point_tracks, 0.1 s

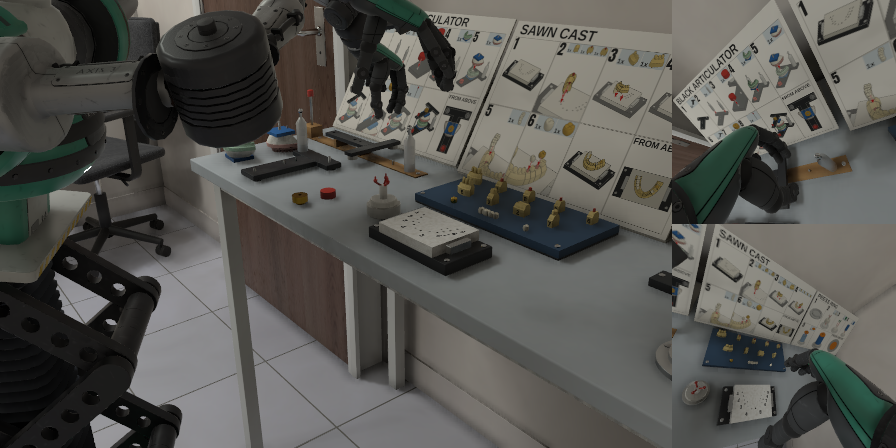R 87 -192 918, 5 92 39, 100 -7 5, 96, tips 15 -12 123, 21 106 124, 4 106 125, -13 107 122, -28 104 102. L 97 -219 1283, 2 92 38, -61 32 -73, 35, tips 15 -21 124, 23 -72 125, 6 -71 125, -10 -40 66, -22 -40 59. Base. Camera 428, -5 -92 -39
0: (398.5, -11.5, 0.871)
1: (356.8, 84.2, 0.915)
2: (441.4, 79.0, 0.921)
3: (0.015, -0.012, 0.123)
4: (0.021, 0.106, 0.124)
5: (0.004, 0.106, 0.125)
6: (-0.013, 0.107, 0.122)
7: (-0.028, 0.104, 0.102)
10: (386.3, 43.0, 1.237)
11: (377.7, 110.7, 1.263)
12: (393.8, 105.0, 1.303)
13: (0.015, -0.021, 0.124)
14: (0.023, -0.072, 0.125)
15: (0.006, -0.071, 0.125)
16: (-0.010, -0.040, 0.066)
17: (-0.022, -0.040, 0.059)
base: (0.000, 0.000, 0.000)

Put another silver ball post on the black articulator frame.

0: (398.4, -12.1, 0.871)
1: (356.8, 83.7, 0.915)
2: (441.3, 78.5, 0.922)
10: (405.5, 46.8, 1.221)
11: (398.0, 115.4, 1.247)
12: (413.1, 109.2, 1.288)
17: (-0.021, -0.040, 0.059)
